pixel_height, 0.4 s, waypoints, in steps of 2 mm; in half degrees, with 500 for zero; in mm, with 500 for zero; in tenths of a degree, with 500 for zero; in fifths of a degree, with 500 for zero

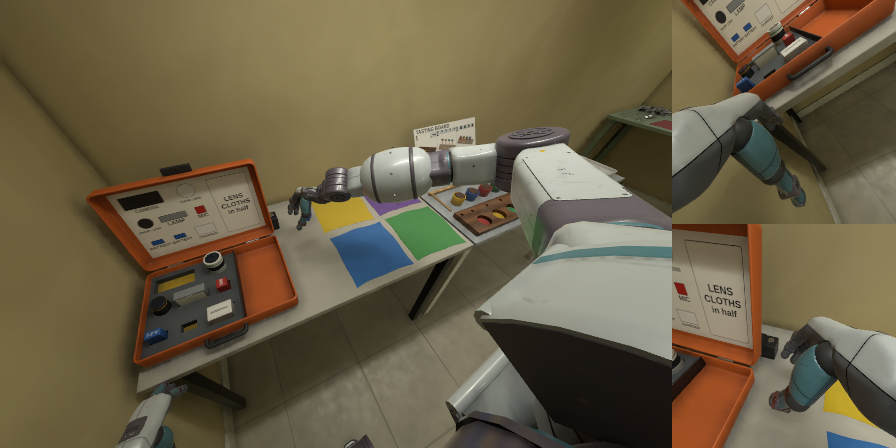R -149 580 612, -41 89 -18, -41 0 91, 67, tips 21 14 153, 30 102 155, 6 102 154. L -381 720 41, -1 100 0, 43 0 -90, 119, tips 21 14 152, 30 -130 154, 6 -130 154. Base. Head -32 45. Camera 1524, 0 71 71, 100 0 0

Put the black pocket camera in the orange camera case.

R284202460496499509499t500500500i500500500m500500500 L176423402m500500500 B500500500
